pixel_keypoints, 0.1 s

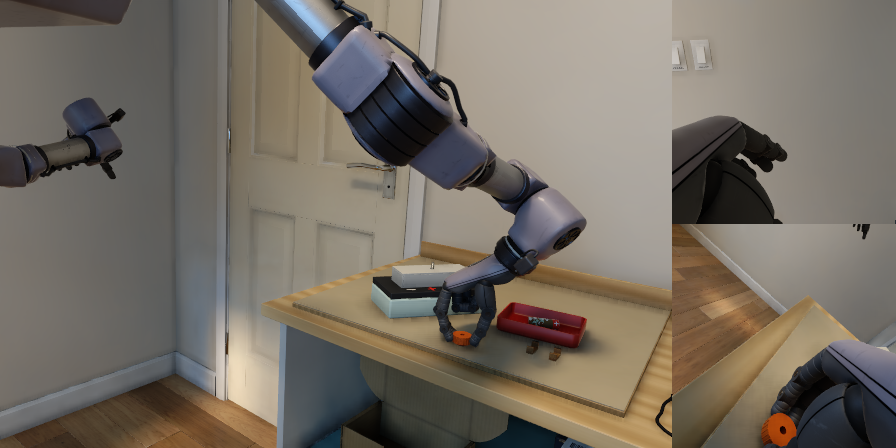R 200 174 836, -5 98 20, -85 -15 51, 21, tips 15 30 124, 22 66 125, 5 66 125, -11 40 63, -27 38 57. L -593 -141 1306, 5 65 76, 85 37 -37, 96, tips 15 12 123, 26 -105 124, 5 -106 125, -16 -106 122, -40 -102 103. Base. Camera 1151, 5 -98 -20

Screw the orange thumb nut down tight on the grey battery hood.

R633554500633667505618661496t502517495i499490497m500491497r500500497l500500498 L239356500 B500500500
